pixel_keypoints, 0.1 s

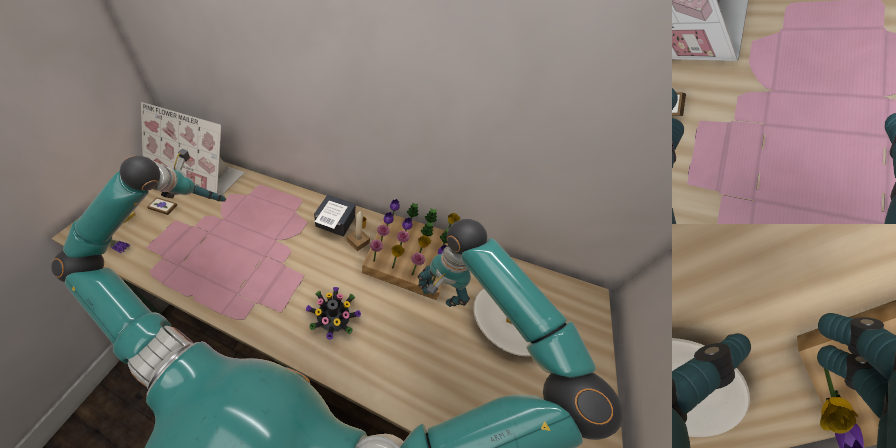R 261 177 775, 3 65 76, -72 -52 47, 42, tips 0 -30 145, 12 29 146, -12 29 146. L -394 -103 875, 6 1 100, 91 41 -6, 126, tips 0 75 145, 12 -74 147, -12 -74 147. Base. Camera 898, -2 -64 -76

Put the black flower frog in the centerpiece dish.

R586562507590610508565589505i500500500m500500500 L337435500 B500500500
